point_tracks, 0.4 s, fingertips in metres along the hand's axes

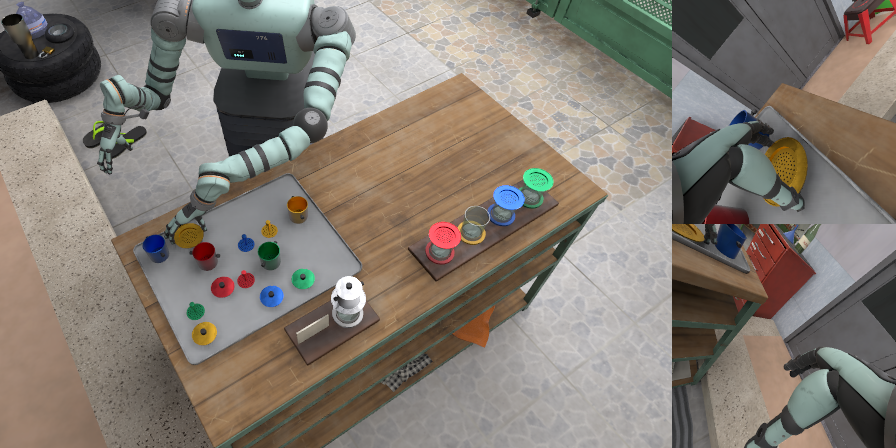R -639 -191 1549, 0 57 82, -44 74 -51, 81, tips 13 -10 103, 18 89 104, 3 90 105. L -388 15 1429, 3 55 83, 89 -40 23, 80, tips 4 -13 106, 18 -110 90, 3 -101 104. Base. Camera 1961, 0 -57 -82
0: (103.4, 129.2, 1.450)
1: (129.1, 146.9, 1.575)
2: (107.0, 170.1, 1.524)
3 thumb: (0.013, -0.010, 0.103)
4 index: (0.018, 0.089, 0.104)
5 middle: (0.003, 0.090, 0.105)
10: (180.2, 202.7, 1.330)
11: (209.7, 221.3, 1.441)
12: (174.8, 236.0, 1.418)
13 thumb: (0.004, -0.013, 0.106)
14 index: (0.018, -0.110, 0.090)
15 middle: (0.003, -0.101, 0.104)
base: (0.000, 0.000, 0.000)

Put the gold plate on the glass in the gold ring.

0: (103.4, 129.2, 1.450)
1: (129.1, 147.0, 1.575)
2: (106.9, 170.1, 1.523)
10: (178.9, 199.7, 1.318)
11: (206.1, 219.7, 1.428)
12: (176.1, 232.2, 1.408)
13 thumb: (0.004, -0.021, 0.106)
14 index: (0.018, -0.109, 0.090)
15 middle: (0.003, -0.094, 0.106)
